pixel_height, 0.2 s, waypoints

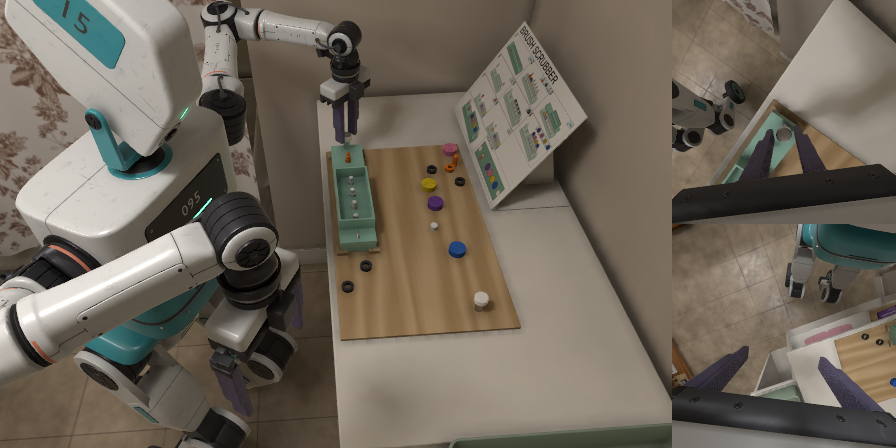R -104 642 350, 0 100 0, 42 0 91, 128. L 6 836 1093, 0 100 0, 67 0 74, 36. Base. Camera 926, -2 73 68, 100 2 0

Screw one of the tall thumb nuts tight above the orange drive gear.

R269360284 L345133090500500500464 B500500500
